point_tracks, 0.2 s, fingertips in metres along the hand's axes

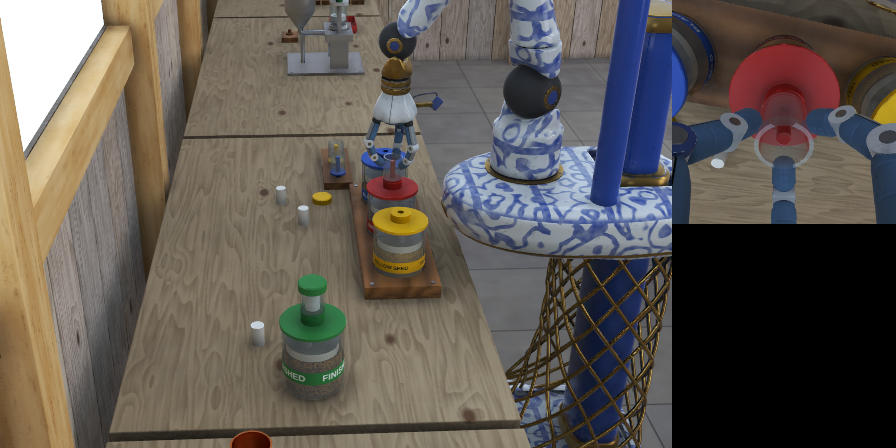R 119 -136 1902, -1 89 46, -28 44 -85, 36, tips 0 -26 146, 22 14 146, -23 13 146. Base. Camera 1749, 0 -88 -47
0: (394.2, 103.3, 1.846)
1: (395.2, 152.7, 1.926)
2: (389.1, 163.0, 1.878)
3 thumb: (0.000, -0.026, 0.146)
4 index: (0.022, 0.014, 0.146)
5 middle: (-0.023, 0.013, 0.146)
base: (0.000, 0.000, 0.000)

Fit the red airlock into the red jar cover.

0: (394.2, 103.5, 1.846)
1: (395.4, 152.4, 1.928)
2: (388.8, 163.6, 1.876)
3 thumb: (0.000, -0.028, 0.146)
4 index: (0.024, 0.015, 0.146)
5 middle: (-0.025, 0.014, 0.146)
